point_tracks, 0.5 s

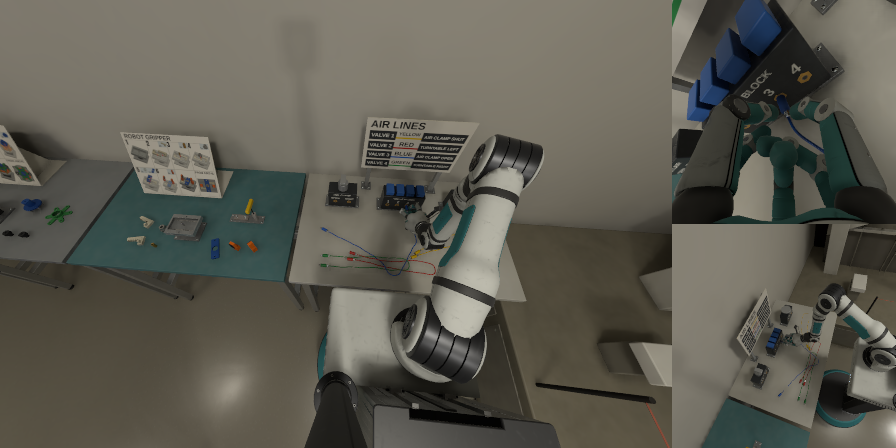R 339 -50 1041, -5 -43 90, -17 89 42, 27, tips 0 -24 145, 23 -7 147, -10 -14 110, 13 -19 86, -23 -7 146. Base. Camera 940, 0 -51 -86
0: (417.9, 223.3, 0.932)
1: (409.5, 207.5, 1.031)
2: (406.4, 216.7, 1.050)
3: (0.000, -0.024, 0.145)
4: (0.023, -0.007, 0.147)
5: (-0.010, -0.014, 0.110)
6: (0.013, -0.019, 0.086)
7: (-0.023, -0.007, 0.146)
base: (0.000, 0.000, 0.000)

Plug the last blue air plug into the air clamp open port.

0: (399.4, 225.8, 0.893)
1: (384.8, 212.1, 0.994)
2: (384.8, 222.8, 1.011)
3: (0.000, -0.026, 0.146)
4: (0.023, -0.008, 0.146)
5: (-0.013, -0.018, 0.101)
6: (0.012, -0.017, 0.094)
7: (-0.024, -0.007, 0.146)
